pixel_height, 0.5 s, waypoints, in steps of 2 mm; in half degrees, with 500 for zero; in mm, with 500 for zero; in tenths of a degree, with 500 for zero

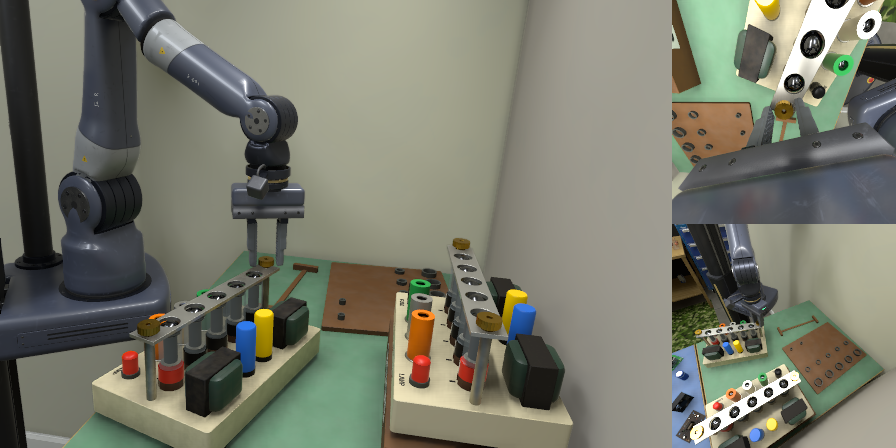R -94 297 771, 1 100 0, -97 1 -24, 32. Base. Camera 1255, 2 29 96, 100 -7 0

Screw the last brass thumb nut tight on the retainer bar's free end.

R266257479499381500500 B500500500
